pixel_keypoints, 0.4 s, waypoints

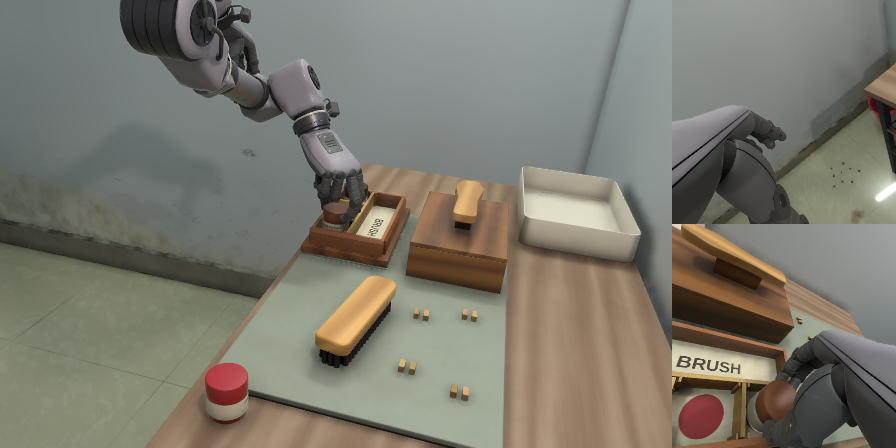R 3 -27 1000, -7 90 42, 69 35 -63, 39, tips 14 19 124, 23 73 125, 5 73 125, -12 43 56, -28 40 51. L -214 -322 1277, -7 90 42, -35 37 -86, 96, tips 15 12 123, 26 -105 124, 5 -106 125, -16 -106 122, -40 -102 103. Base. Camera 479, 7 -90 -42

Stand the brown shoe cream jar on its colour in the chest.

R506381502492474498510486507t504527494i499486497m500487496r500500500l500499500 L404200500 B500500501
